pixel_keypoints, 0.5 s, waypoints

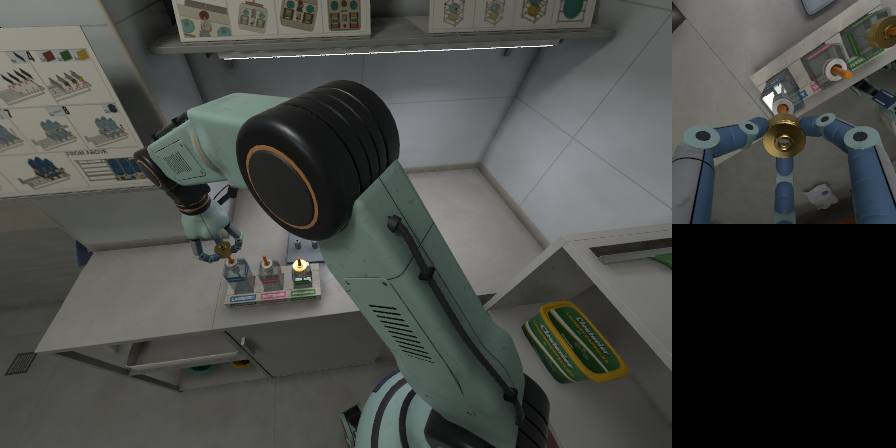R -278 61 613, 1 66 76, 55 63 -55, 32, tips 0 -24 145, 22 12 145, -19 12 145. Base. Camera 1561, 0 -65 -76

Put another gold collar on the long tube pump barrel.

R371495535387534523391550537t500530483i463479472m536478471 B500500500
